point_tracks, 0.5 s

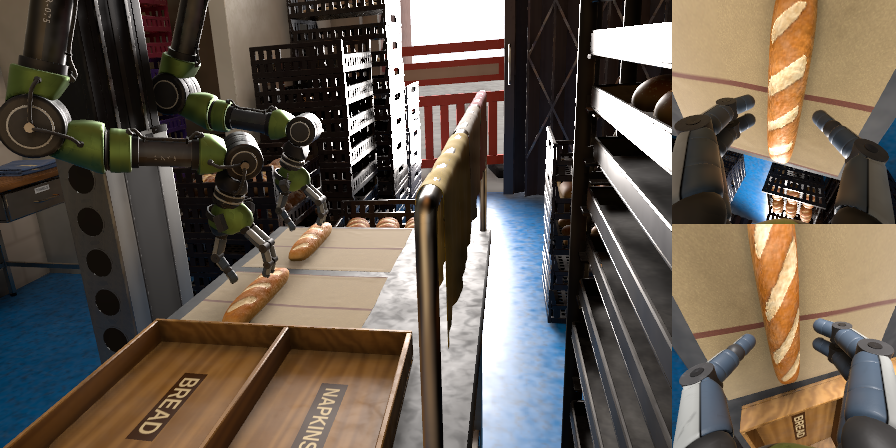R -172 96 1127, 31 93 21, 91 -22 -36, 63, tips 0 -41 145, 12 40 146, -12 40 147. L -77 -5 1438, 29 93 21, -92 21 35, 63, tips 0 41 145, 12 -40 147, -12 -40 147. Base. Camera 470, -8 -95 -29
0: (227.9, 214.9, 1.102)
1: (231.3, 274.9, 1.142)
2: (266.9, 266.8, 1.113)
3: (0.000, -0.041, 0.145)
4: (0.012, 0.040, 0.146)
5: (-0.012, 0.040, 0.147)
10: (290.4, 176.0, 1.412)
11: (290.3, 224.2, 1.452)
12: (319.7, 217.5, 1.423)
13: (0.000, 0.041, 0.145)
14: (0.012, -0.040, 0.147)
15: (-0.012, -0.040, 0.147)
base: (0.000, 0.000, 0.000)

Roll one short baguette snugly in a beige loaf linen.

0: (215.5, 213.9, 1.089)
1: (223.7, 273.5, 1.125)
2: (249.4, 267.9, 1.104)
3: (0.000, -0.030, 0.145)
4: (0.012, 0.029, 0.146)
5: (-0.012, 0.029, 0.147)
10: (274.1, 176.1, 1.389)
11: (278.1, 224.2, 1.425)
12: (299.4, 219.5, 1.404)
13: (0.000, 0.030, 0.145)
14: (0.012, -0.029, 0.147)
15: (-0.012, -0.029, 0.147)
